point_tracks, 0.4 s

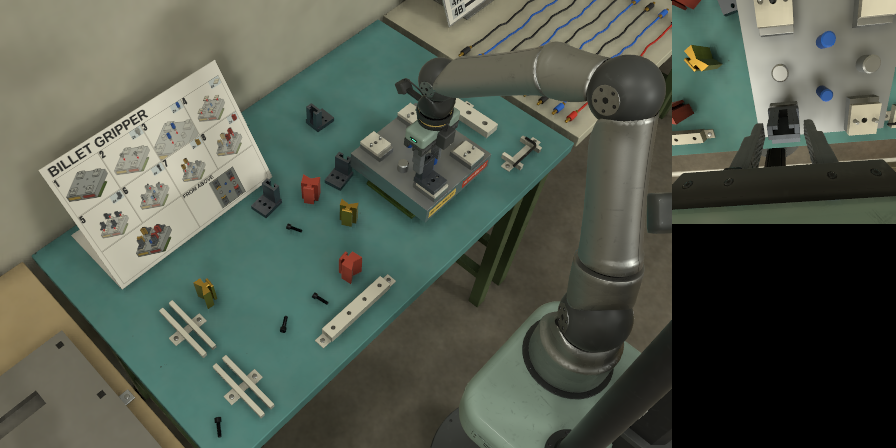R 188 -132 1406, 1 57 82, 71 -59 40, 46. Base. Camera 1251, 0 -57 -82
0: (432.6, 118.4, 1.307)
1: (415.7, 167.7, 1.393)
2: (436.5, 150.2, 1.419)
base: (0.000, 0.000, 0.000)

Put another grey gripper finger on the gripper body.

0: (409.3, 91.4, 1.285)
1: (393.7, 143.3, 1.370)
2: (414.9, 125.7, 1.397)
